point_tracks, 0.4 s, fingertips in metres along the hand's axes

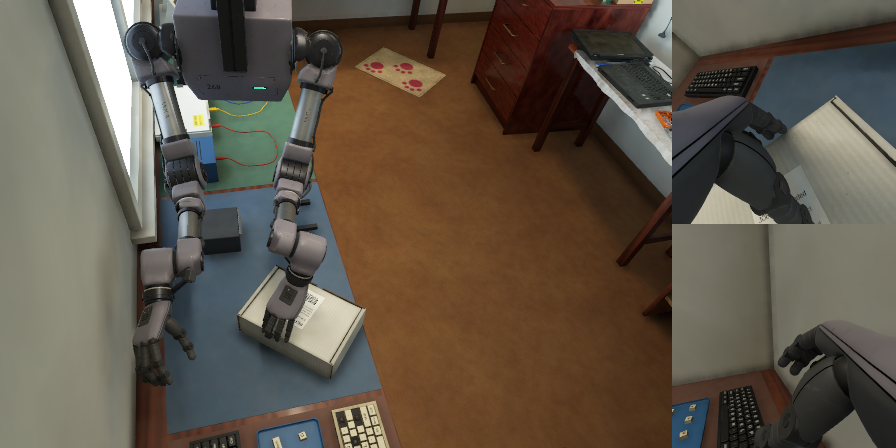R -325 293 1044, 46 87 17, -36 35 -87, 69, tips 15 5 125, 24 89 126, 5 89 126, -15 89 121, -37 90 109. L -140 226 1289, -5 51 86, 53 -72 46, 96, tips 16 12 123, 26 -104 125, 5 -109 124, -16 -106 122, -39 -101 104. Base. Camera 1989, 7 -66 -75
0: (146.8, 315.9, 1.024)
1: (190.1, 352.6, 1.083)
2: (162.8, 378.5, 1.005)
3 thumb: (0.015, 0.005, 0.125)
4 index: (0.024, 0.089, 0.126)
5 middle: (0.005, 0.089, 0.126)
6 ring: (-0.015, 0.089, 0.121)
7 little: (-0.037, 0.090, 0.109)
10: (278.2, 293.7, 1.186)
11: (293.0, 294.1, 1.316)
12: (266.7, 330.5, 1.263)
13 thumb: (0.016, 0.012, 0.123)
14 index: (0.026, -0.104, 0.125)
15 middle: (0.005, -0.109, 0.124)
16 ring: (-0.016, -0.106, 0.122)
17 little: (-0.039, -0.101, 0.104)
base: (0.000, 0.000, 0.000)

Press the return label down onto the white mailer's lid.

0: (146.7, 315.9, 1.024)
1: (190.1, 352.6, 1.083)
2: (162.8, 378.5, 1.005)
4 index: (0.025, 0.089, 0.126)
6 ring: (-0.014, 0.089, 0.122)
7 little: (-0.037, 0.090, 0.108)
10: (278.4, 291.2, 1.181)
11: (293.3, 292.0, 1.310)
12: (266.9, 328.3, 1.257)
13 thumb: (0.015, 0.012, 0.123)
14 index: (0.026, -0.106, 0.125)
15 middle: (0.005, -0.107, 0.125)
17 little: (-0.040, -0.102, 0.103)
